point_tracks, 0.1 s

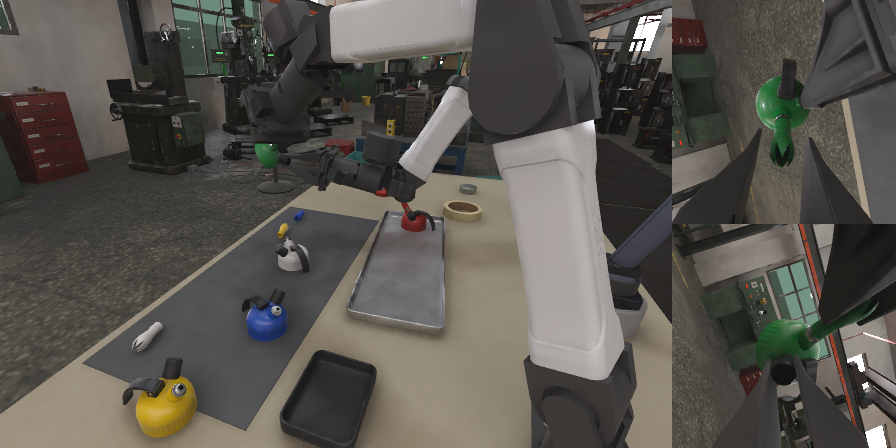R -100 -129 696, -96 -28 7, 23 -90 -38, 18. L -99 -166 644, -53 28 80, 30 95 -13, 36. Camera 363, 1 -90 -43
0: (342.5, 175.6, 0.688)
1: (284.3, 168.7, 0.703)
2: (287.6, 150.9, 0.689)
10: (313.3, 98.4, 0.548)
11: (286.5, 148.4, 0.640)
12: (278.4, 121.3, 0.647)

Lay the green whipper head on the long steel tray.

0: (342.4, 175.5, 0.688)
1: (284.7, 166.2, 0.701)
2: (287.1, 153.2, 0.691)
10: (312.5, 99.3, 0.548)
11: (290.1, 148.8, 0.645)
12: (273.7, 123.4, 0.642)
